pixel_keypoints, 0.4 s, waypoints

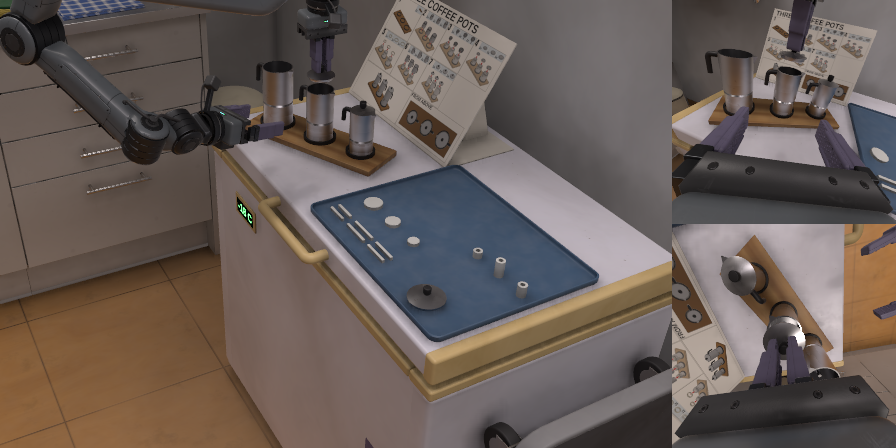R -32 -342 1831, -3 82 57, -89 24 -39, 14. L -156 -216 1774, 67 -19 71, 71 41 -57, 94. Base. Camera 951, 3 -82 -57

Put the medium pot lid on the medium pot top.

R485201509489278507478281509 L380353500
